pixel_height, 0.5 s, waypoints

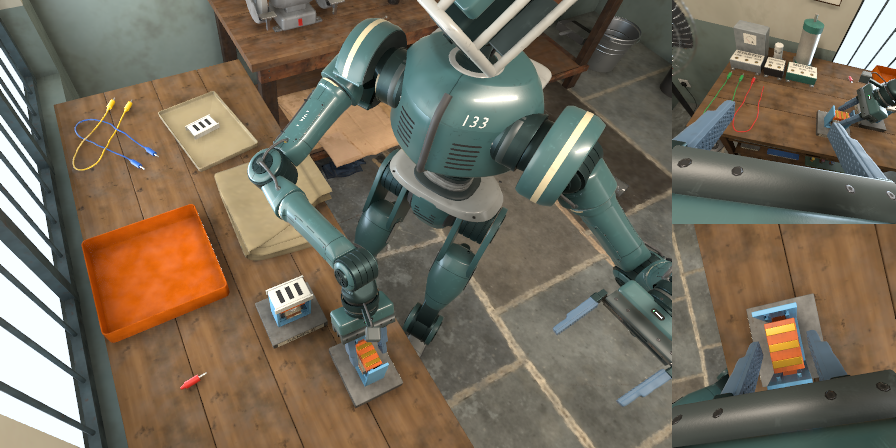R 101 873 310, 18 91 -38, -90 -1 -43, 53. L 401 637 218, -75 48 -44, -48 5 87, 110. Base. Camera 964, 4 82 58, 100 -4 0

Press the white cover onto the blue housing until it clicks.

R349313157500512500515 L591360327 B500500500
